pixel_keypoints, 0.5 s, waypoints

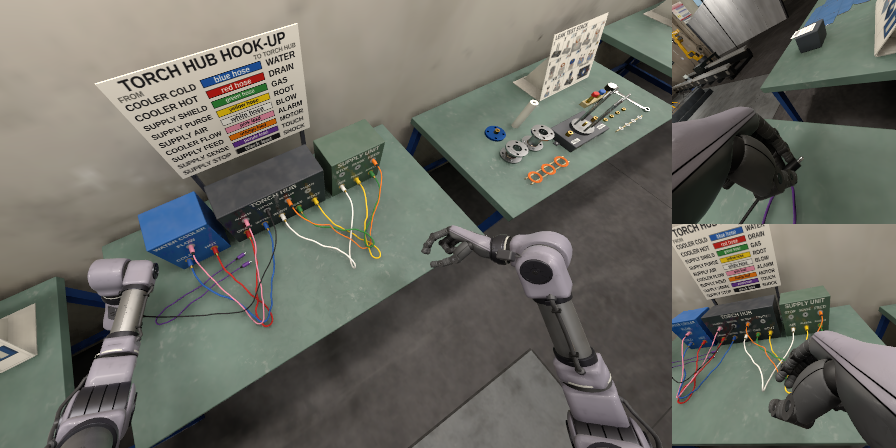R 242 82 621, -63 58 52, -27 -79 55, 23, tips 15 28 125, 22 66 125, 5 66 125, -11 40 66, -27 38 59. L -621 288 761, -6 37 93, 24 -89 38, 8, tips 15 -34 124, 21 -58 125, 5 -55 125, -12 -41 57, -27 -39 52. Base. Head 0 64. Camera 874, 0 -44 -90

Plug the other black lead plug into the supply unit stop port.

R637507500599560497589534504t500500500i500500500m500500500r500500500l500500500 L253634413300620428295628440t502484495i499509497m500508496r500499499l500499499 B500500500 E500500
